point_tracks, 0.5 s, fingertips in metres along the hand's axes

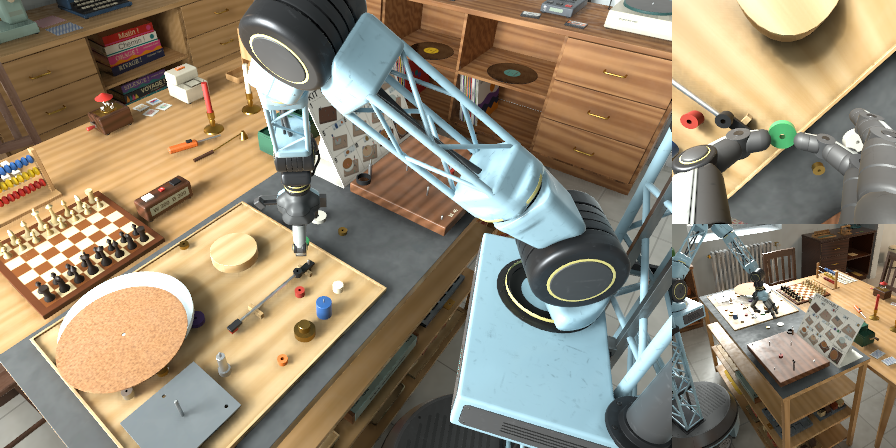R -86 41 1196, 1 69 72, -2 -72 69, 27, tips 0 -28 158, 30 94 176, 0 22 160, -30 97 175. Base. Camera 1709, -1 -74 -67
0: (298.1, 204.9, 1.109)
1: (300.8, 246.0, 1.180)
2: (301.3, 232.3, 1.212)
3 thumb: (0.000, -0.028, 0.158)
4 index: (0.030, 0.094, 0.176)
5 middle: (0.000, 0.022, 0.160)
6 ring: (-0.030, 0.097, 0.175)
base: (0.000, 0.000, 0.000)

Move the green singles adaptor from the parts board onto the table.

0: (356.8, 199.9, 1.132)
1: (356.0, 238.2, 1.207)
2: (355.4, 229.1, 1.230)
3 thumb: (0.000, -0.017, 0.153)
5 middle: (0.000, 0.004, 0.151)
6 ring: (-0.030, 0.095, 0.176)
